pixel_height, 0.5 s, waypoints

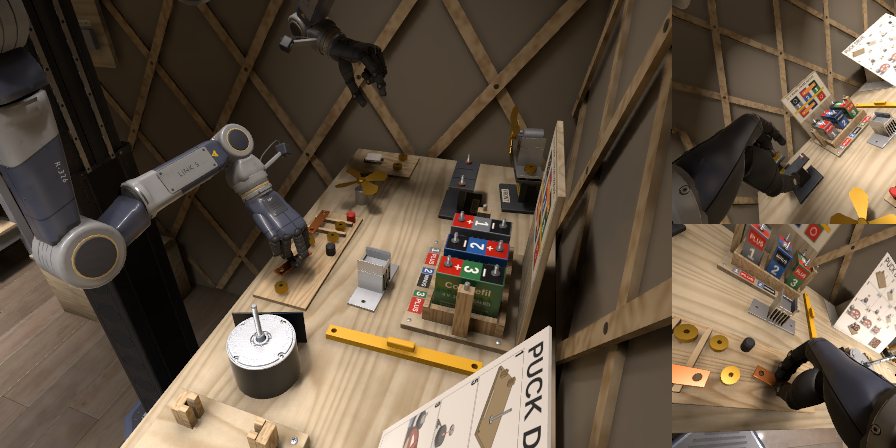R -112 538 669, 0 100 1, 75 0 -66, 4, tips 15 39 123, 22 55 124, 7 60 126, -10 41 58, -22 41 52. L 59 314 920, 37 85 -37, -60 52 60, 31, tips 15 -15 125, 15 -78 125, 6 -43 74, -10 -41 66, -22 -39 59. Base. Camera 574, -3 57 82, 100 5 0

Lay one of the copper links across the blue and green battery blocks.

R321227116497492496496t501507497i501500499m500495498r500502498l500500499 L370094260500500500499t500501500i500500500m500499499r500500499l500500499 B500500500
